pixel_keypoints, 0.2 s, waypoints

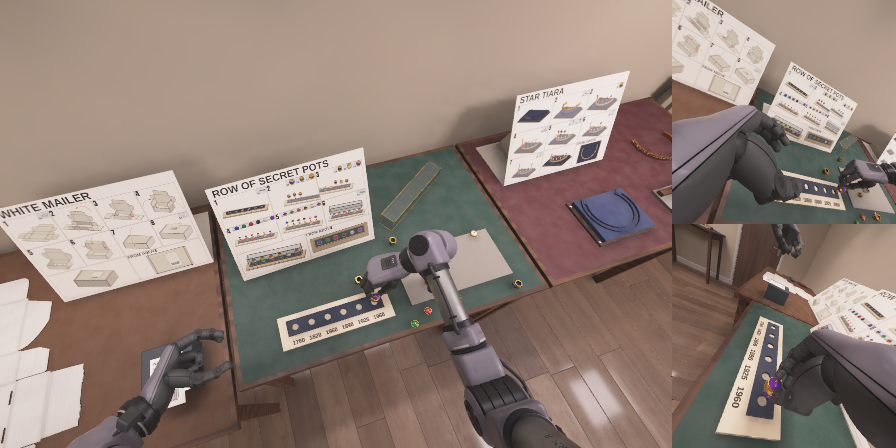R 107 185 824, -11 64 76, -99 -3 -12, 10, tips 14 33 124, 22 61 126, 5 55 124, -12 42 58, -28 39 53. L -225 248 597, 83 -8 55, 47 63 -62, 48, tips 15 -15 124, 23 -78 125, 5 -78 125, -11 -40 66, -27 -38 59. Base. Head -17 60. Camera 877, 0 -50 -87

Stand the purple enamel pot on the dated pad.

R549566506542602504535602506t502502500i500496499m500500500r500500502l500499501 L313719502388712501380666501t500500500i500499500m500500500r500500499l500500500
